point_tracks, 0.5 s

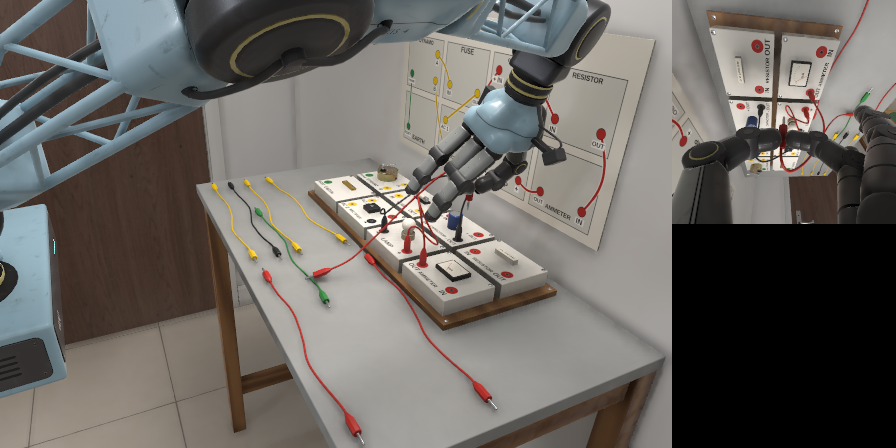R 220 -55 822, -22 70 68, -89 14 -44, 4, tips 0 -15 159, 30 95 176, 0 12 161, -30 95 177. Camera 503, 0 -89 -46
0: (504.7, 127.2, 0.741)
1: (477.2, 188.2, 0.827)
2: (465.9, 189.8, 0.817)
3: (0.000, -0.015, 0.159)
4: (0.030, 0.095, 0.176)
5: (0.000, 0.012, 0.161)
6: (-0.030, 0.095, 0.177)

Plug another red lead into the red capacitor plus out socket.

0: (498.0, 122.2, 0.796)
1: (488.2, 179.6, 0.883)
2: (476.4, 178.2, 0.886)
3: (0.000, -0.005, 0.152)
4: (0.030, 0.094, 0.176)
5: (0.000, -0.005, 0.151)
6: (-0.030, 0.094, 0.176)
